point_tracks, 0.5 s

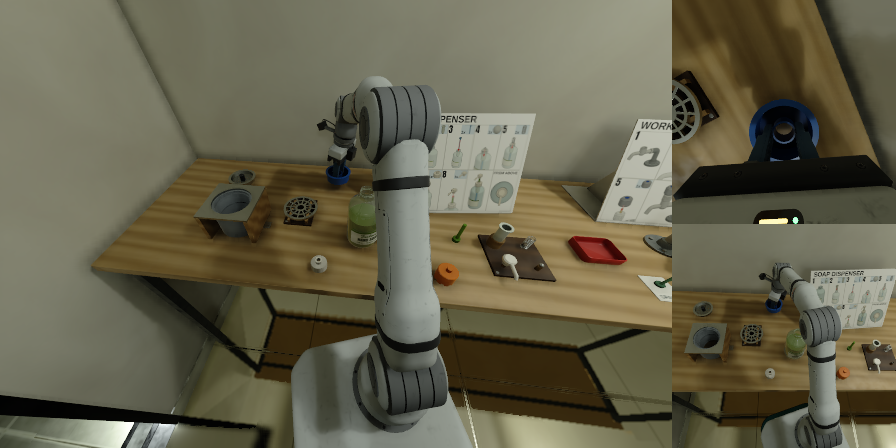R 8 -186 812, -13 62 77, 48 -65 60, 30. Camera 524, 0 -68 -73
0: (342.3, 142.0, 0.720)
1: (334.0, 175.4, 0.798)
2: (340.5, 168.3, 0.827)

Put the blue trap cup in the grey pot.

0: (315.4, 128.1, 0.636)
1: (310.5, 166.5, 0.716)
2: (316.8, 160.4, 0.740)
